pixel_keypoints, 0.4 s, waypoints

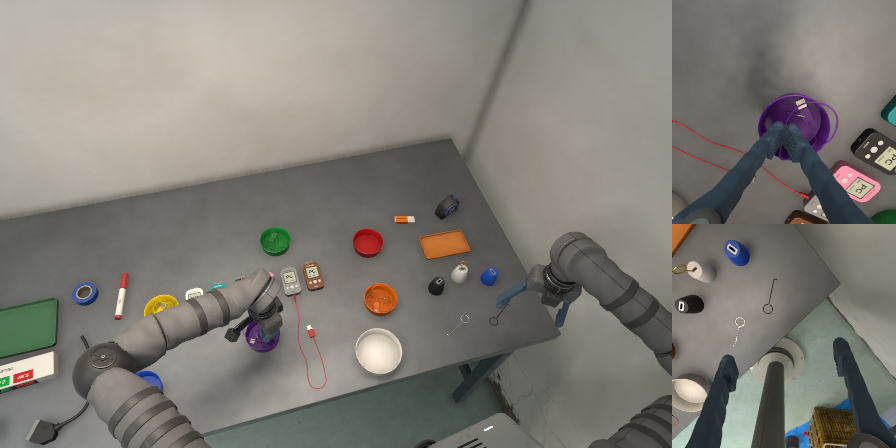R 460 204 1136, -4 56 83, 94 29 -16, 124. L -176 285 1241, -4 57 82, -60 -67 43, 0. Camera 1227, 4 -56 -83

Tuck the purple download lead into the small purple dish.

R712592500661612500722641500 L429636507428657509435671504
